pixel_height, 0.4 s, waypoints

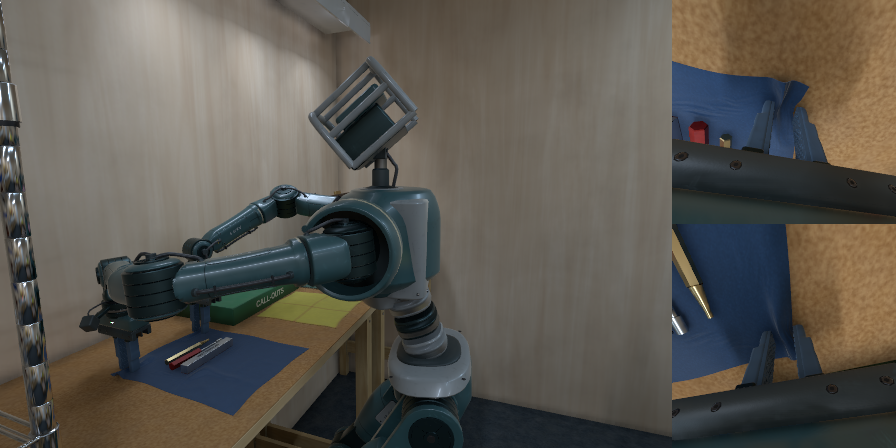R -368 421 1022, -2 100 -4, -90 0 44, 22. L -458 421 825, 2 100 4, -90 0 44, 22. Base. Camera 434, 0 14 99, 100 2 0

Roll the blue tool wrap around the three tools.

R202328010500500501485 L131366008500500500484
